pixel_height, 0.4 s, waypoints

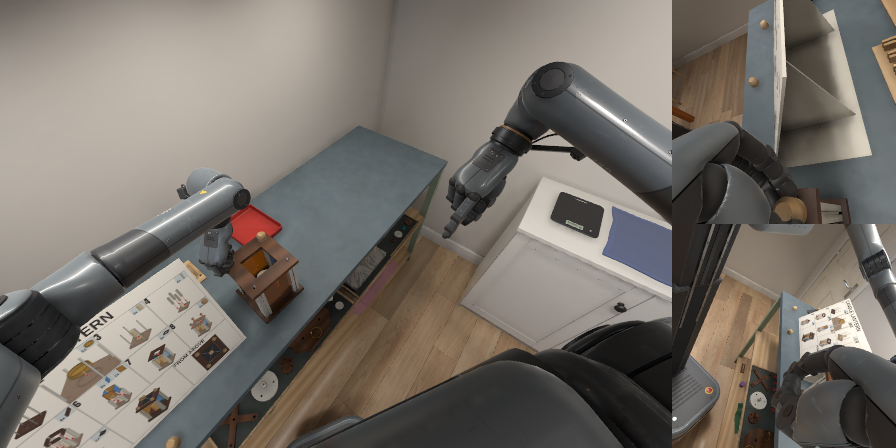R 257 393 358, 4 100 -1, -86 3 -51, 0, tips 35 77 94, 30 110 121, 6 40 65, -13 37 60. L -289 598 394, 7 95 30, 19 -31 93, 18, tips 18 -30 123, 25 -64 124, 6 -65 125, -14 -43 56. Base. Camera 800, 0 76 65, 100 0 0

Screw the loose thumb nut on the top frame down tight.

R465215406t500500500i500500500m500500500r500500500 L225257201500495501502t500501500i500499500m500499500r500501500 B500500500
